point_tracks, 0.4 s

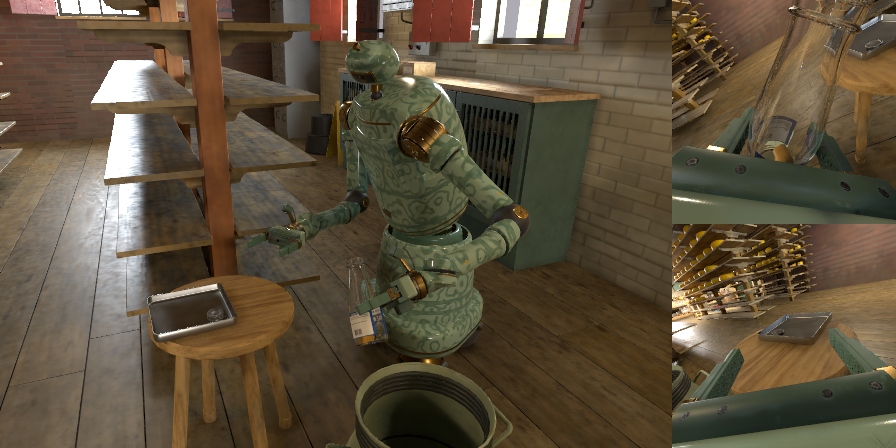R -206 71 1430, -53 30 -79, -85 -19 50, 110. L 51 190 1050, -89 38 -25, -13 31 94, 71. Camera 1180, 0 -93 -36
0: (290.1, 234.1, 1.525)
1: (282.9, 251.9, 1.398)
2: (249.0, 242.5, 1.463)
10: (405.5, 287.9, 1.080)
11: (354.8, 313.2, 1.093)
12: (362.2, 307.3, 1.007)

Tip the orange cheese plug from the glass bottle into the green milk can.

0: (290.1, 234.0, 1.525)
1: (282.9, 251.8, 1.398)
2: (249.0, 242.4, 1.463)
10: (447.4, 314.9, 1.029)
11: (399.9, 349.3, 1.004)
12: (412.9, 334.2, 0.940)
